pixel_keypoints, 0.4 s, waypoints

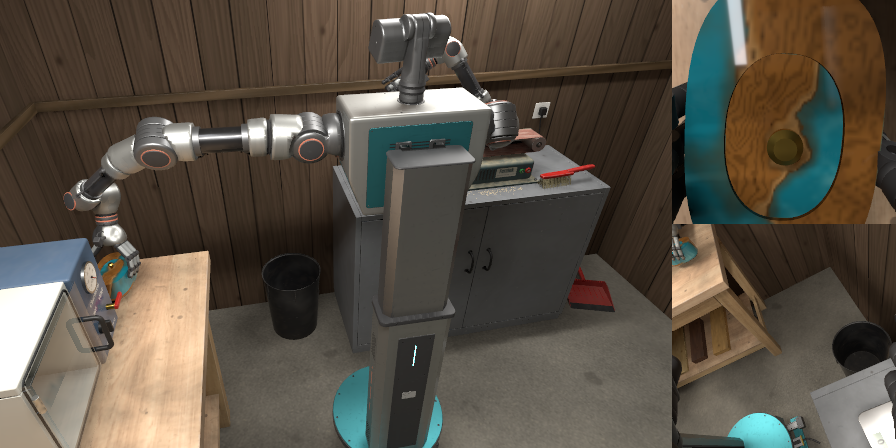R 195 -497 1613, -83 51 23, 6 -31 95, 126, tips 0 -75 145, 23 74 147, 0 74 147, -23 74 147. L -675 142 1354, 1 97 24, -100 3 -4, 94, tips 0 56 145, 23 -55 147, 0 -56 147, -23 -55 147. Base. Camera 1852, 0 -83 -56

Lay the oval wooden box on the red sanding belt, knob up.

R582266500554295500552294500 L287481471275541471309540471t500468497i500518500m500518500r500519500 B500500500
